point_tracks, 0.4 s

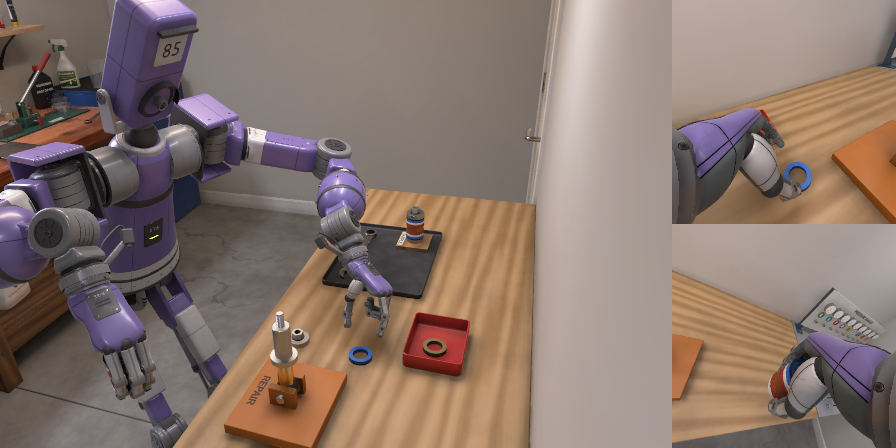R -287 214 771, 2 90 43, 67 30 -68, 41, tips 16 18 124, 22 73 125, 4 75 125, -12 68 122. L 59 214 1135, -18 98 5, -87 -19 45, 39, tips 15 -10 124, 14 -83 125, 7 -44 74, -10 -40 66. Base. Camera 775, -4 -89 -45
0: (116.0, 303.1, 0.720)
1: (123.6, 364.2, 0.792)
2: (141.7, 385.2, 0.751)
3: (0.016, 0.018, 0.124)
4: (0.022, 0.073, 0.125)
5: (0.004, 0.075, 0.125)
6: (-0.012, 0.068, 0.122)
10: (374.0, 269.2, 1.130)
11: (350.8, 321.8, 1.149)
12: (376.0, 329.4, 1.122)
13: (0.015, -0.010, 0.124)
14: (0.014, -0.083, 0.125)
15: (0.007, -0.044, 0.074)
16: (-0.010, -0.040, 0.066)
base: (0.000, 0.000, 0.000)

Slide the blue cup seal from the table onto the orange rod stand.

0: (116.0, 302.7, 0.720)
1: (125.7, 366.3, 0.787)
2: (139.4, 382.2, 0.756)
3: (0.018, 0.038, 0.120)
4: (0.020, 0.062, 0.123)
5: (0.005, 0.067, 0.123)
10: (372.0, 279.7, 1.129)
11: (347.9, 331.7, 1.150)
12: (374.9, 340.2, 1.121)
13: (0.015, -0.007, 0.124)
14: (0.014, -0.086, 0.125)
15: (0.007, -0.044, 0.073)
